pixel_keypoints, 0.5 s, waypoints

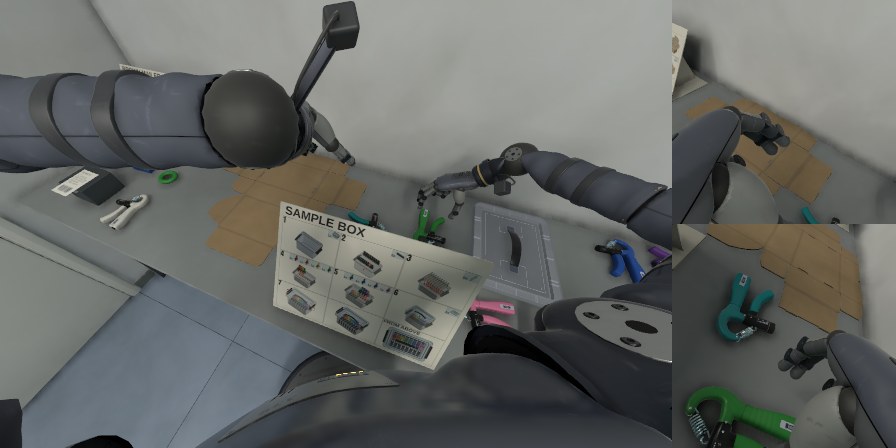R 299 -44 667, -9 69 72, -88 -39 27, 75, tips 15 2 124, 23 91 126, 7 92 126, -10 40 66, -22 39 59. L -3 -139 388, 55 15 82, 51 72 -47, 76, tips 15 -1 124, 24 -92 126, 6 -92 126, -10 -40 66, -22 -40 59. Base. Camera 620, 0 -59 -81

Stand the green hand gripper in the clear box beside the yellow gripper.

R618435525616493523585475522t500500500i500500500m500500500r500500500l500500500 L446318500513404497483357503t500501500i500499500m500500500r500499499l500500500 B500500500
